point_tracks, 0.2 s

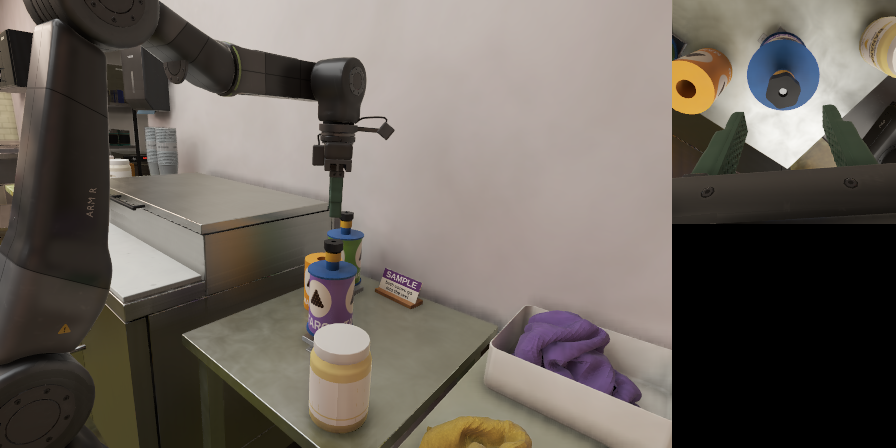R -2 -33 706, -5 97 25, 4 26 -97, 63. Base. Camera 438, 4 -97 -26
0: (336.8, 141.1, 0.676)
1: (333.0, 201.3, 0.746)
2: (334.6, 210.4, 0.666)
base: (0.000, 0.000, 0.000)

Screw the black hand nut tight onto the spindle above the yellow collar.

0: (337.5, 133.4, 0.673)
1: (333.6, 194.6, 0.743)
2: (335.3, 203.0, 0.663)
